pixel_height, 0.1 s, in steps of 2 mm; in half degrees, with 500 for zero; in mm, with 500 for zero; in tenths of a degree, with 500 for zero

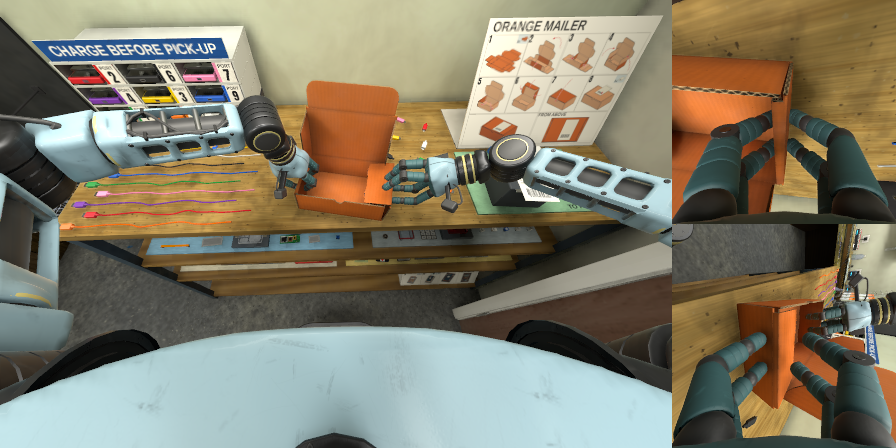R 132 421 328, -85 51 11, -51 -86 6, 37, tips 19 -26 131, 19 27 131, -19 15 131, -19 -28 131. L -85 461 380, 17 95 26, -98 13 17, 3, tips 19 10 130, 19 -9 129, -19 -11 130, -19 9 130. Base. Camera 1352, 0 88 48, 100 0 0

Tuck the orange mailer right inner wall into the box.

R393187464500500515499i500500500m500495500r500501499 L303181443499499500497t500481490i500527483m500529482r500471480 B500500500
